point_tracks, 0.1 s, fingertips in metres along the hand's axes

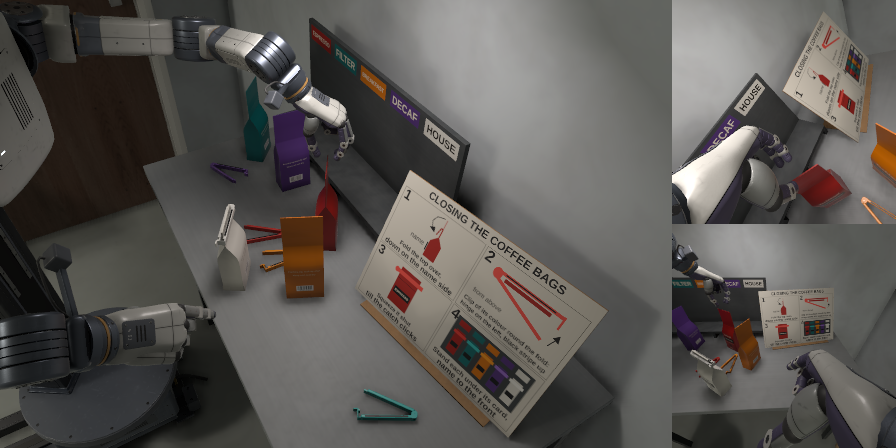R -246 143 742, -11 17 98, 99 -11 13, 72, tips 15 -12 123, 15 106 124, 6 44 75, -10 40 66, -21 39 60. L -18 -150 1038, -1 71 70, -100 -5 4, 27, tips 15 -26 125, 23 -68 126, 6 -68 125, -10 -41 66, -22 -39 60. Base. Camera 891, 1 -71 -71
0: (148.2, 320.6, 0.625)
1: (137.1, 323.4, 0.737)
2: (200.6, 315.2, 0.748)
3 thumb: (0.015, -0.012, 0.123)
4 index: (0.015, 0.106, 0.124)
5 middle: (0.006, 0.044, 0.075)
6 ring: (-0.010, 0.040, 0.066)
7 little: (-0.021, 0.039, 0.060)
10: (325.9, 99.9, 0.953)
11: (314.9, 150.5, 1.039)
12: (337.4, 151.5, 1.037)
13 thumb: (0.015, -0.026, 0.125)
14 index: (0.023, -0.068, 0.126)
15 middle: (0.006, -0.068, 0.125)
16 ring: (-0.010, -0.041, 0.066)
17 little: (-0.022, -0.039, 0.060)
base: (0.000, 0.000, 0.000)

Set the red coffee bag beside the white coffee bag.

0: (148.1, 320.6, 0.625)
1: (139.8, 323.0, 0.737)
2: (197.8, 315.5, 0.748)
3 thumb: (0.015, -0.002, 0.125)
4 index: (0.015, 0.101, 0.126)
5 middle: (0.006, 0.044, 0.074)
10: (325.9, 104.3, 0.959)
11: (316.7, 154.0, 1.045)
12: (335.6, 154.8, 1.044)
13 thumb: (0.015, -0.032, 0.124)
14 index: (0.023, -0.062, 0.126)
15 middle: (0.006, -0.063, 0.125)
16 ring: (-0.011, -0.041, 0.066)
17 little: (-0.021, -0.039, 0.060)
